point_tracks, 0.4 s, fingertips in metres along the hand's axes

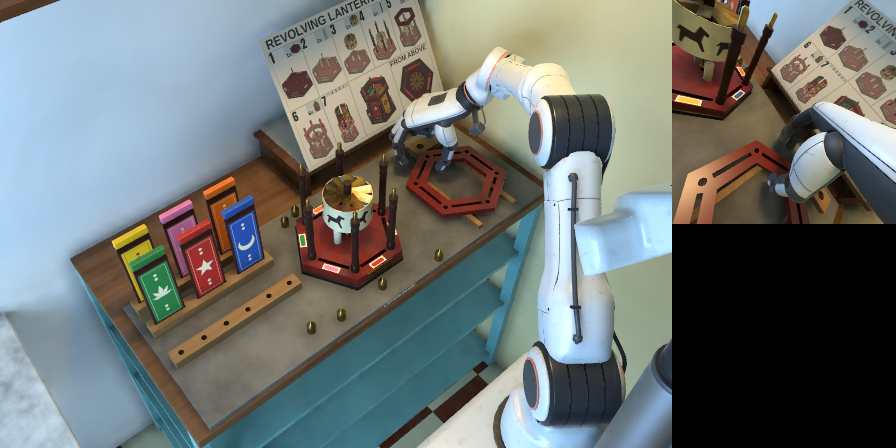R 198 -145 1531, 2 65 76, -93 -26 25, 58, tips 21 27 176, 33 106 178, 9 106 178, -14 57 94, -31 55 84. Base. Camera 1129, -2 -66 -75
0: (426.1, 118.5, 1.440)
1: (438.4, 163.2, 1.521)
2: (405.4, 155.1, 1.541)
3 thumb: (0.021, 0.027, 0.176)
4 index: (0.033, 0.106, 0.178)
5 middle: (0.009, 0.106, 0.178)
6 ring: (-0.014, 0.057, 0.094)
7 little: (-0.031, 0.055, 0.084)
base: (0.000, 0.000, 0.000)

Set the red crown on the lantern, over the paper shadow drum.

0: (425.0, 127.3, 1.460)
1: (437.6, 171.0, 1.540)
2: (405.0, 163.2, 1.560)
3 thumb: (0.021, 0.027, 0.177)
4 index: (0.034, 0.106, 0.178)
6 ring: (-0.014, 0.057, 0.093)
7 little: (-0.030, 0.055, 0.084)
